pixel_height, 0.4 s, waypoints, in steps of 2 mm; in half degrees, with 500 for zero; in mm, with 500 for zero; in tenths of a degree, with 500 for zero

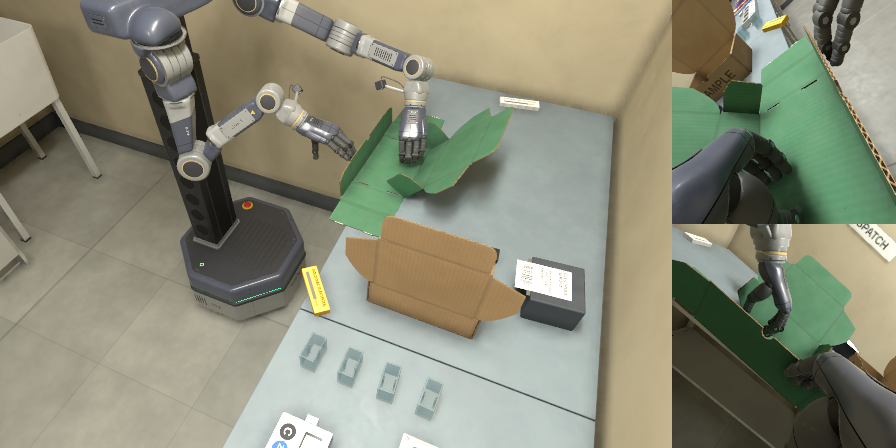R -4 860 1035, 29 95 -8, 91 -30 -27, 96, tips 15 -12 123, 21 106 124, 4 104 126, -13 106 122, -28 103 103. L 202 884 1069, 6 100 2, 19 -3 98, 36, tips 15 -21 125, 21 -72 126, 4 -73 125, -12 -73 122, -27 -75 109. Base. Camera 1783, 0 74 67, 100 0 0

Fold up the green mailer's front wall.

R354162457506500521499t500500500i500501500m499508498r500503500l500501500 L403157439505499500511t500500500i501479501m500500500r500500500l500499500 B500500500
